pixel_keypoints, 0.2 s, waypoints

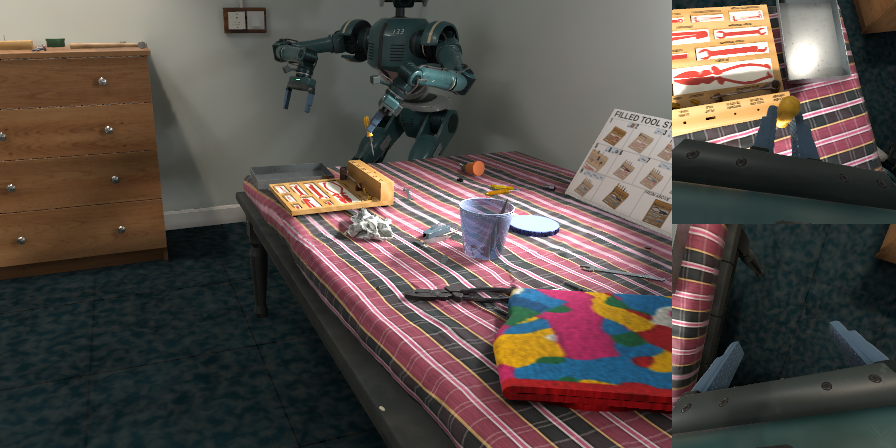R -158 -464 2426, -22 97 9, -75 -23 62, 110. L 111 -312 1963, -58 76 30, 5 -34 94, 18. Base. Camera 575, 0 -94 -34

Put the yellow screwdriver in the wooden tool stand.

R466281500472328500448323500 L553320504524356498524359506 B500500500
